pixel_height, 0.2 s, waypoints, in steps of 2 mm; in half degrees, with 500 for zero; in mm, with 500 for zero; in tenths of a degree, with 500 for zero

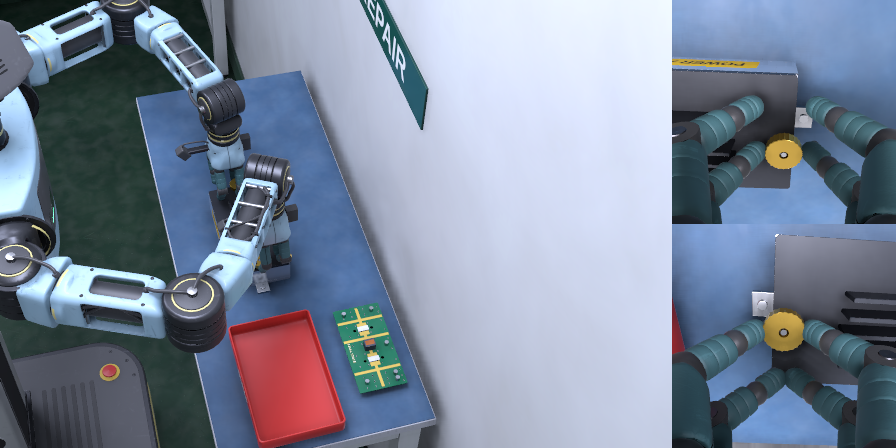R -75 1482 1160, 0 100 0, -34 0 94, 22, tips 19 -19 131, 19 19 131, -19 8 128, -19 -6 127. L -164 1483 1337, 0 100 0, -30 0 95, 27, tips 19 22 131, 19 -21 131, -19 -21 131, -19 21 131. Base. Camera 2349, 2 77 64, 100 -3 0

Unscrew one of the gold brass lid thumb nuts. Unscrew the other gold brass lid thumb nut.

R268260433500568500505t500497500i500504500m500503500r500497500 L227179433500569500507t500503500i500496500m500495500r500503499 B500500500
